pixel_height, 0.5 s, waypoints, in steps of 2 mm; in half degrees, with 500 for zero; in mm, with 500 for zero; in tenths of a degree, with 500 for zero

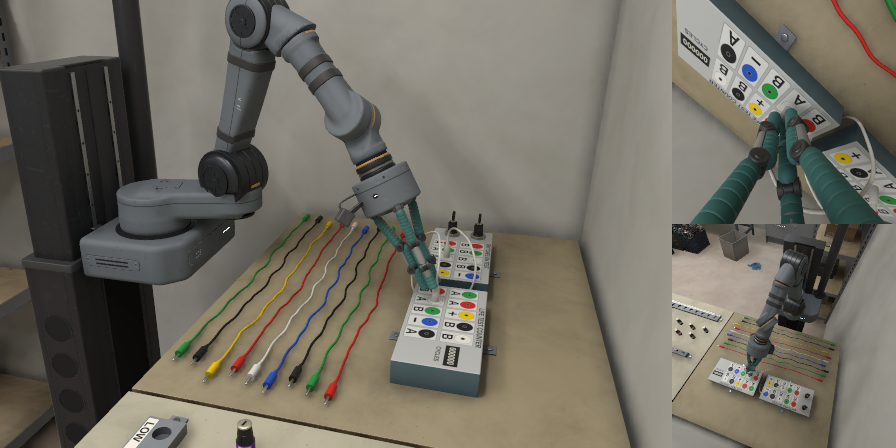R 159 446 889, 44 85 -28, -80 51 32, 8. Base. Camera 1340, 0 36 93, 100 -1 0

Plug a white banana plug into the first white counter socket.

R428279448500500500510 B500500500
